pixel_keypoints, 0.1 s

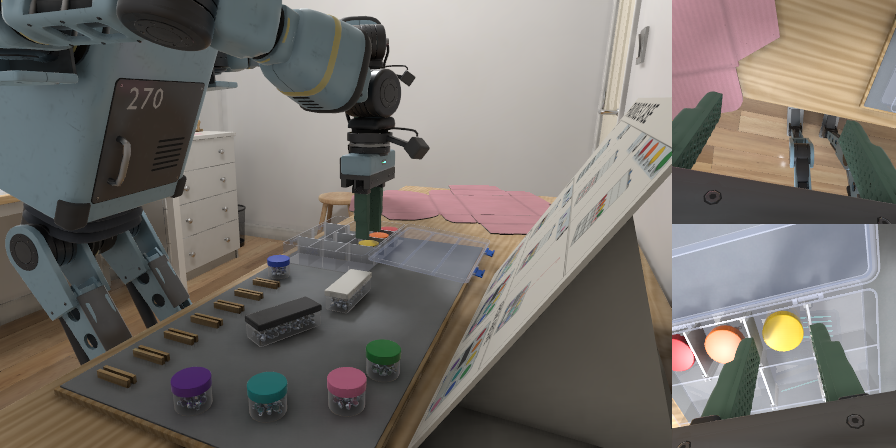R 53 6 748, 1 97 26, -44 23 -87, 40. L 75 -173 1008, 6 97 24, -44 24 -87, 90. Base. Camera 265, 0 -97 -26

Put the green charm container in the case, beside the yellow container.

R533379448541489459523506442 L531295500 B500500500
